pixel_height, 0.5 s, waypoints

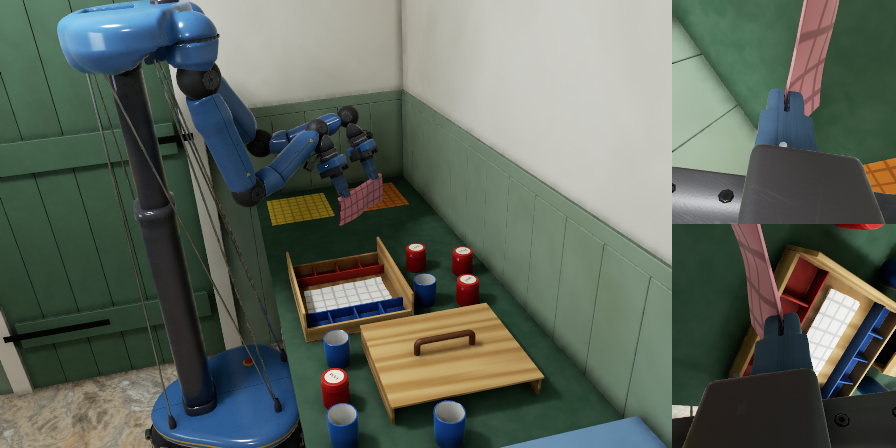R -26 723 1710, 33 91 -26, 72 -42 -55, 2. L 76 723 1848, 33 91 -25, -72 42 55, 2. Base. Camera 955, -3 44 90, 100 8 0

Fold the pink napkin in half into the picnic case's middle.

R344193232500500500502 L372175232500500500503 B501495410
